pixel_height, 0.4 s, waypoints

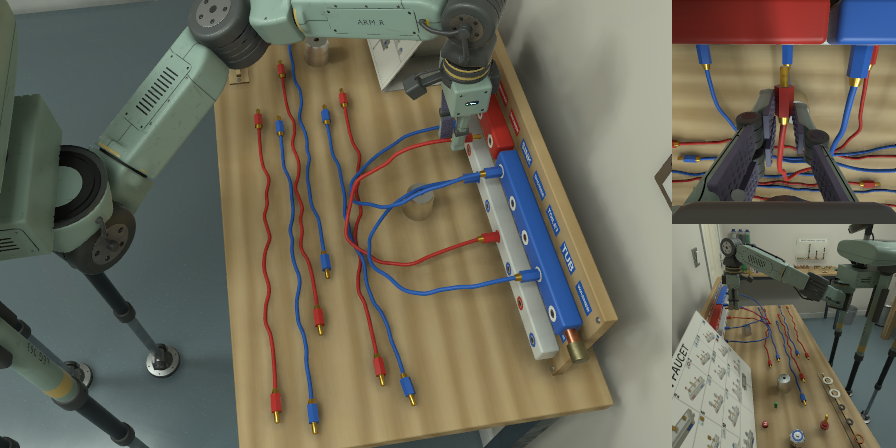R 189 763 622, 7 100 2, 15 0 -99, 15. Base. Camera 935, 0 86 52, 100 0 0

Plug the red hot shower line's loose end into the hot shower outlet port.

R459139163500499499485 B500500500
